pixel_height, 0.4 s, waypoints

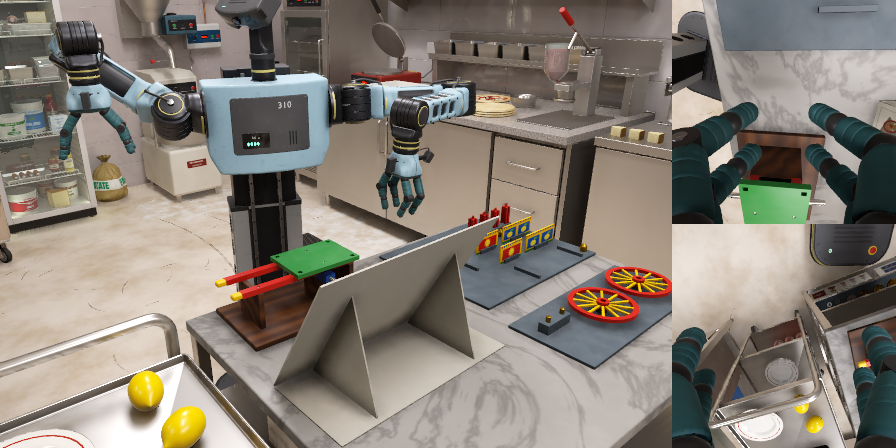R -509 280 1165, 0 100 0, 96 0 28, 112, tips 19 -66 131, 19 66 131, -19 66 131, -19 -66 131. L 139 457 1256, -9 100 2, 60 7 -80, 36, tips 18 26 131, 19 -27 131, -19 -26 131, -19 26 131. Base. Camera 645, -1 37 93, 100 2 0

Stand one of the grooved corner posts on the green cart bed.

R097147365500500500500 L445198165501498495493t500497500i500503500m500503500r500498500 B500500500
